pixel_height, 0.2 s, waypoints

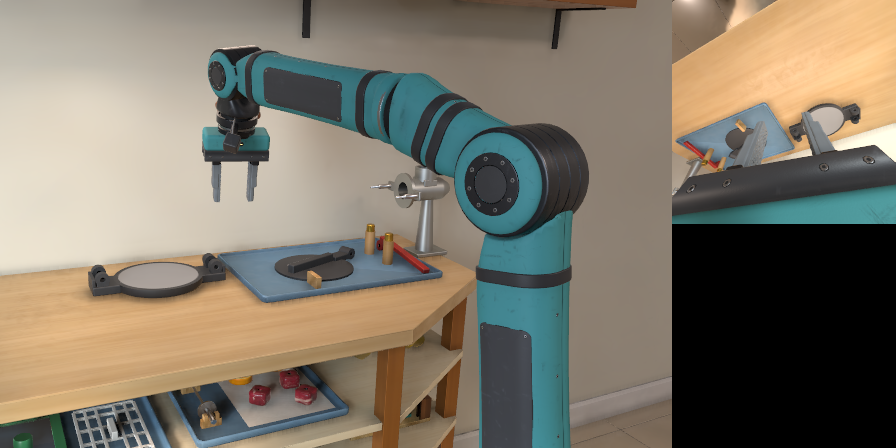R -175 270 1206, -7 97 23, -96 -1 -28, 49. Camera 530, 1 26 97, 100 -4 0

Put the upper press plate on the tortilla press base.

R254201229515524502500
